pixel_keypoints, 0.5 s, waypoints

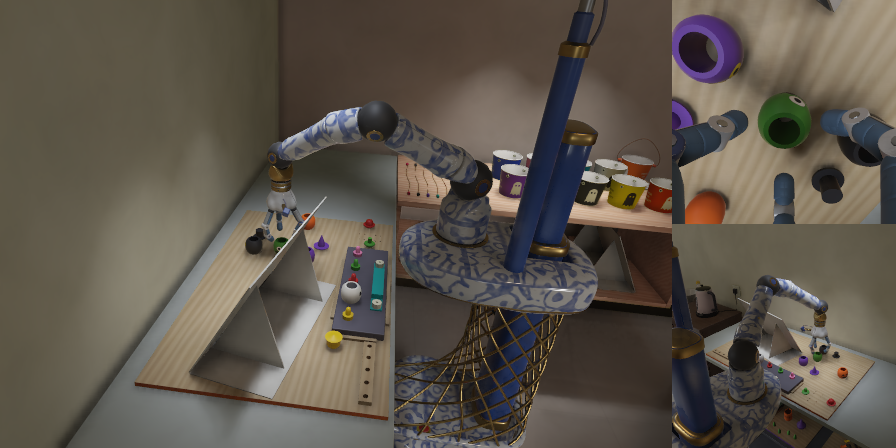R -166 27 1429, -4 88 47, -96 -16 22, 63, tips 0 -40 146, 35 20 146, -34 20 146. Base. Camera 787, 6 -88 -47

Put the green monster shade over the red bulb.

R446478513459533513432525513t500501500i499500500m501500500 B500500500
